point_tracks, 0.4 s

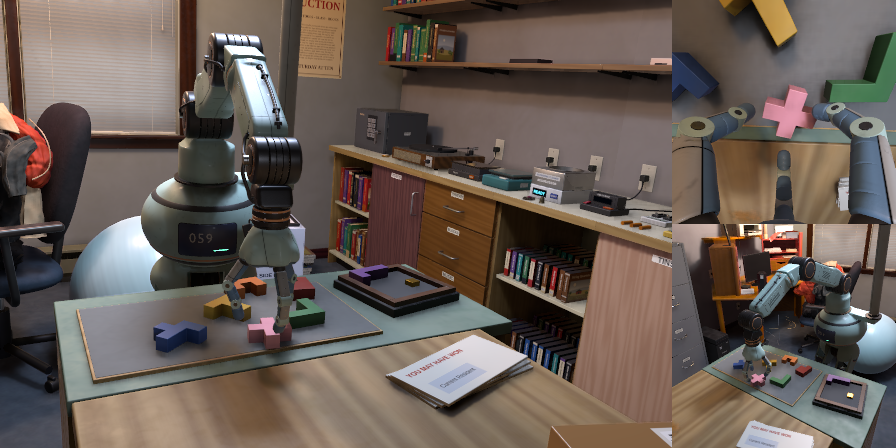R -113 146 957, -7 97 24, 100 7 2, 73, tips 0 -45 147, 38 22 147, -39 22 147. Base. Camera 438, 6 -97 -24
0: (269.0, 241.9, 0.928)
1: (237.6, 310.6, 0.956)
2: (294.3, 314.2, 0.958)
3: (0.000, -0.045, 0.147)
4: (0.038, 0.022, 0.147)
5: (-0.039, 0.022, 0.147)
base: (0.000, 0.000, 0.000)

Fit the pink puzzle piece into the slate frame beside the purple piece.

0: (268.5, 252.7, 0.933)
1: (237.2, 320.7, 0.961)
2: (293.7, 324.3, 0.962)
